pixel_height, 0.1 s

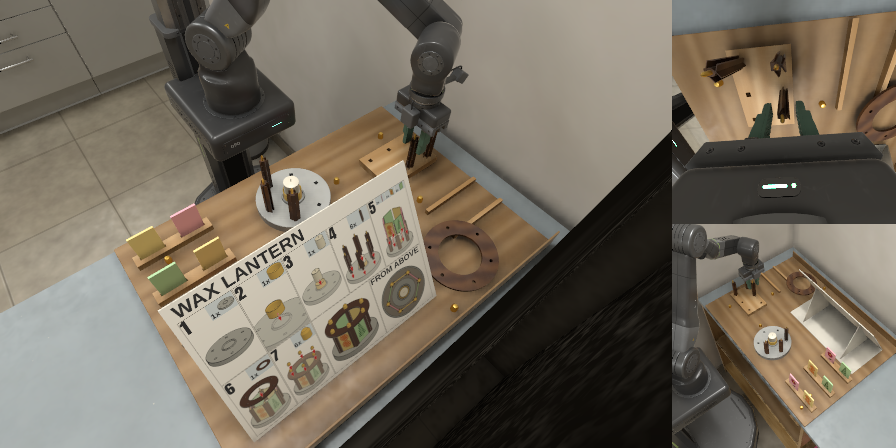R 182 651 662, 0 100 0, 61 0 -79, 33. Base. Camera 760, 1 83 56, 100 -1 0

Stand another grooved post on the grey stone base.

R413142109500500500475
